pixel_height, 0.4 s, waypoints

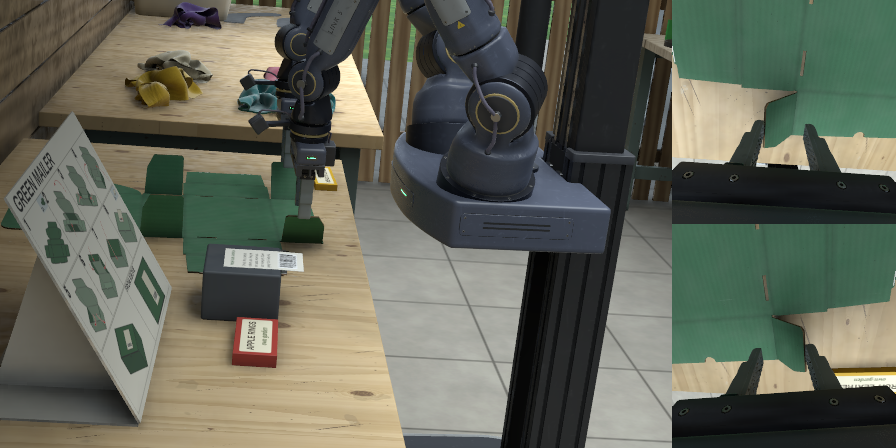R -46 559 2099, 1 100 -10, -11 10 99, 48. L -8 560 1809, -1 99 10, -13 -10 99, 45. Base. Camera 637, 3 31 95, 100 -9 0

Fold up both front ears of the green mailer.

R290167074481499497486 L299197073519501503489 B500499500
